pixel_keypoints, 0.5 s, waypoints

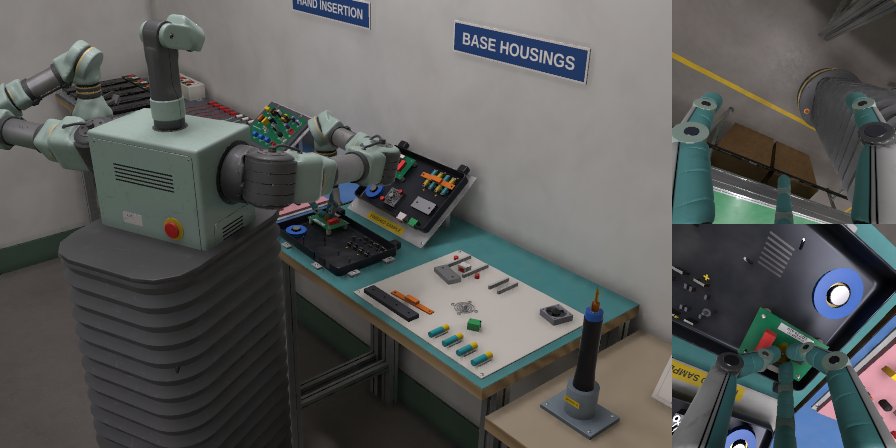R -23 -34 2083, 2 90 44, -59 -34 73, 11, tips 0 -13 146, 13 4 146, -11 9 146. L -595 -177 1931, 2 90 44, 100 -6 7, 142, tips 0 82 147, 71 -41 147, -71 -41 147. Base. Camera 1711, -2 -90 -44

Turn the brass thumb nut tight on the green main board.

R489418499495483498486475501t500497501i501504501m497499500 L257325500 B500500500
